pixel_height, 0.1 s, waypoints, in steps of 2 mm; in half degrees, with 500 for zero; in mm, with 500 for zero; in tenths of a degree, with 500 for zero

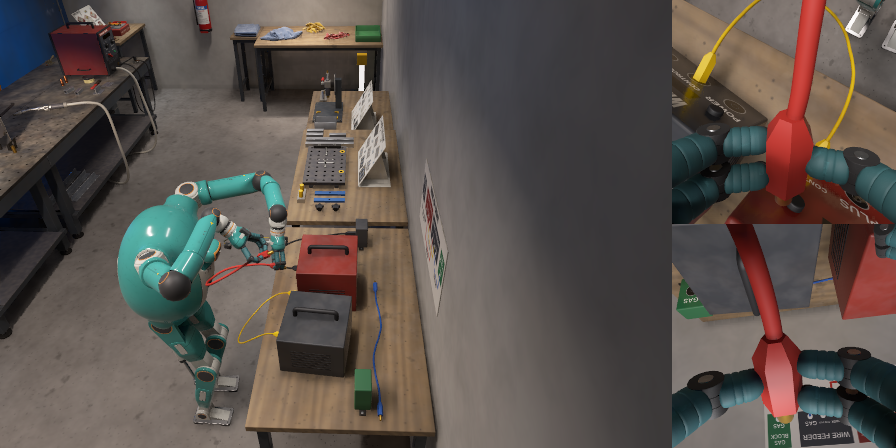R -276 1140 1319, 72 69 -7, 13 -4 99, 18, tips 0 -20 131, 12 15 131, -12 15 131. L -261 1330 1459, -8 94 -32, -38 27 89, 17, tips 0 19 129, 12 -15 131, -12 -15 130. Base. Camera 1565, -1 60 80, 100 1 0

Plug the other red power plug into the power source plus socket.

R266277150502501525485t500521486i500480484m500482490 L278268093517517479485t500480488i500518489m500519489 B500500500
